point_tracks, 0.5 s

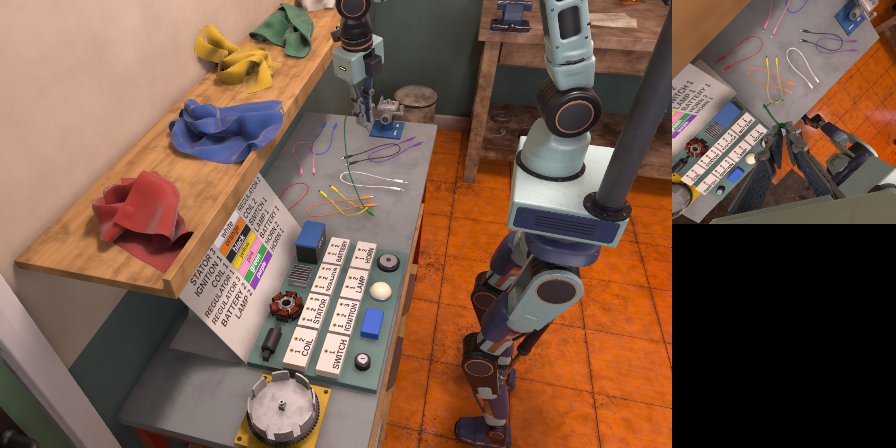R 65 -248 1139, 12 63 77, 68 -61 40, 8. Base. Camera 1721, -3 -75 -66
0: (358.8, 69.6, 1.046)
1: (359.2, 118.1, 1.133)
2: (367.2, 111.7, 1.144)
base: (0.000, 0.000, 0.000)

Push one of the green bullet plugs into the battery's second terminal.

0: (355.6, 56.5, 0.902)
1: (345.3, 106.2, 1.001)
2: (352.3, 99.3, 1.011)
